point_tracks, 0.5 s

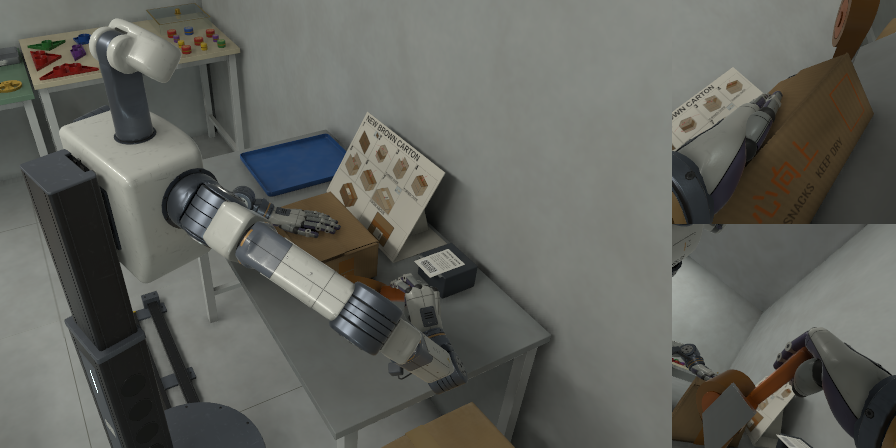R 137 139 1383, -37 -36 86, -1 -92 -39, 0, tips -6 46 117, 24 50 123, 5 48 122, -10 43 56, -22 42 51. L -83 62 1747, 44 77 46, -89 31 33, 28, tips 51 -105 74, 27 -143 97, 4 -153 102, -18 -145 97, -40 -123 85. Base. Camera 1154, 0 -80 -59
0: (422.5, 311.2, 1.280)
1: (396.2, 289.3, 1.387)
2: (396.5, 281.4, 1.380)
3: (-0.006, 0.046, 0.117)
4: (0.024, 0.050, 0.123)
5: (0.005, 0.048, 0.122)
6: (-0.010, 0.043, 0.056)
7: (-0.022, 0.042, 0.051)
10: (285.5, 211.8, 1.692)
11: (298.4, 247.5, 1.755)
12: (313.2, 242.4, 1.740)
13: (0.051, -0.105, 0.074)
14: (0.027, -0.143, 0.097)
15: (0.004, -0.153, 0.102)
16: (-0.018, -0.145, 0.097)
17: (-0.040, -0.123, 0.085)
base: (0.000, 0.000, 0.000)

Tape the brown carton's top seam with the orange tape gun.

0: (416.6, 322.1, 1.287)
1: (399.4, 294.4, 1.396)
2: (400.1, 286.9, 1.386)
3: (0.019, 0.076, 0.102)
4: (0.019, 0.035, 0.115)
5: (0.005, 0.035, 0.114)
6: (-0.010, 0.043, 0.055)
7: (-0.021, 0.041, 0.051)
10: (286.6, 215.7, 1.701)
11: (297.3, 251.6, 1.764)
12: (311.7, 247.6, 1.750)
13: (0.050, -0.105, 0.075)
14: (0.027, -0.142, 0.098)
15: (0.004, -0.147, 0.109)
16: (-0.017, -0.133, 0.109)
17: (-0.040, -0.120, 0.088)
